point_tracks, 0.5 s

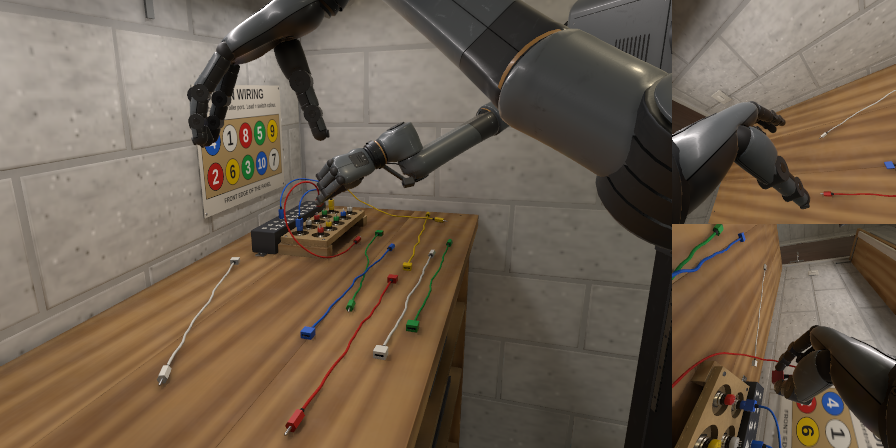R -30 -59 1067, -67 57 47, -55 4 -84, 3, tips 14 33 123, 25 59 125, 6 45 63, -14 43 56. L -77 -100 507, 2 96 27, 100 -3 3, 96, tips 17 13 122, 29 -106 123, 6 -107 125, -18 -107 121. Base. Camera 1226, -2 -96 -27
0: (358.7, 162.7, 1.011)
1: (324.3, 196.6, 1.077)
2: (318.5, 196.5, 1.058)
3: (0.014, 0.033, 0.123)
4: (0.025, 0.059, 0.125)
5: (0.006, 0.045, 0.063)
6: (-0.014, 0.043, 0.056)
10: (255.2, 6.9, 0.475)
11: (317.4, 127.5, 0.509)
12: (208.1, 130.4, 0.505)
13: (0.017, 0.013, 0.122)
14: (0.029, -0.106, 0.123)
15: (0.006, -0.107, 0.125)
16: (-0.018, -0.107, 0.121)
base: (0.000, 0.000, 0.000)

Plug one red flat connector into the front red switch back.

0: (360.1, 180.4, 1.061)
1: (324.5, 209.9, 1.123)
2: (320.0, 210.1, 1.106)
3: (0.019, 0.043, 0.121)
4: (0.024, 0.049, 0.122)
5: (0.006, 0.045, 0.064)
10: (254.7, 7.3, 0.475)
11: (316.9, 127.9, 0.509)
12: (207.6, 130.8, 0.505)
